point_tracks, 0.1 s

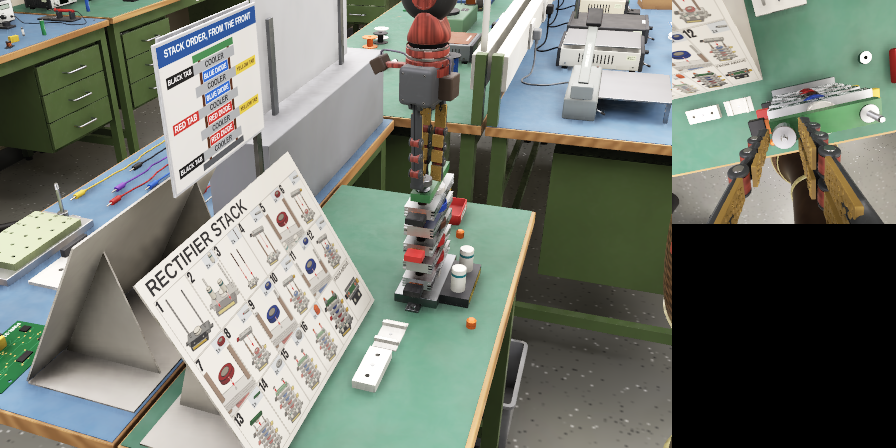R 140 -83 1112, 3 88 48, 51 -42 75, 35. Camera 703, -2 -88 -48
0: (425.0, 98.3, 1.055)
1: (415.2, 177.2, 1.092)
2: (429.6, 164.7, 1.132)

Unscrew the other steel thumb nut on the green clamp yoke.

0: (425.2, 98.2, 1.055)
1: (413.9, 176.7, 1.093)
2: (431.4, 164.9, 1.131)
